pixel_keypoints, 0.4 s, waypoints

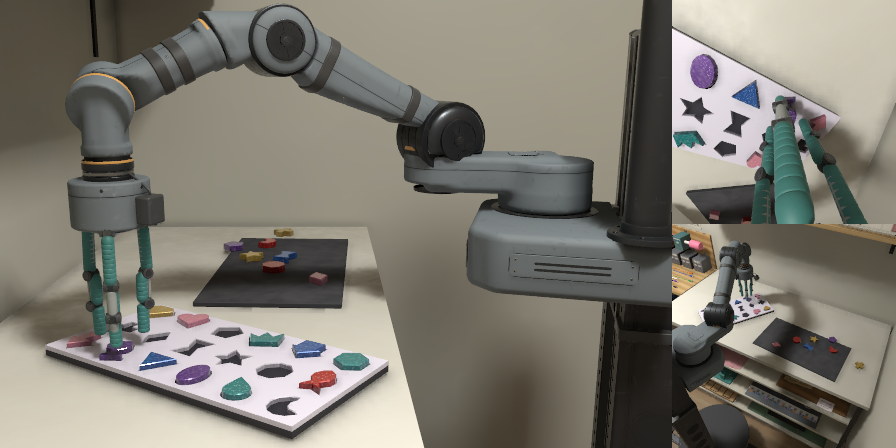R -286 136 931, 1 98 20, -79 13 -60, 50. Base. Camera 1197, 0 -98 -20

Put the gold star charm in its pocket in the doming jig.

R325465634352577624307587639 B500500500
